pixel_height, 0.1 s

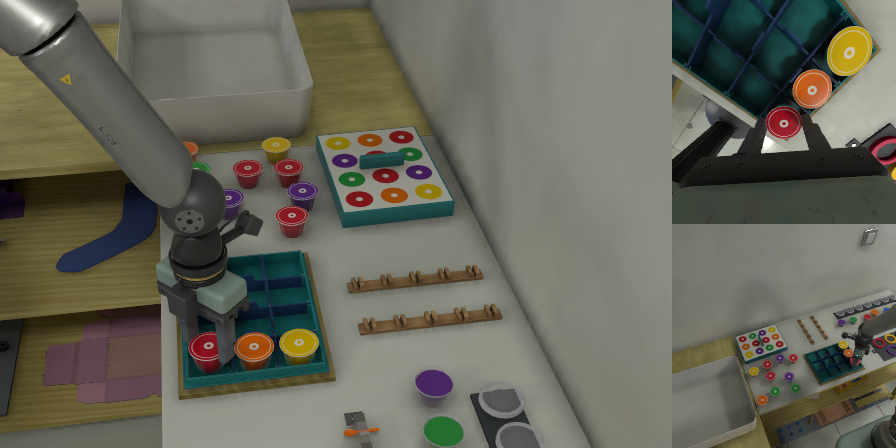R -159 789 788, 0 100 0, 82 0 -58, 51. Camera 843, 1 60 80, 100 -1 0

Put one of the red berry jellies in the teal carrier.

R208346046500500500499
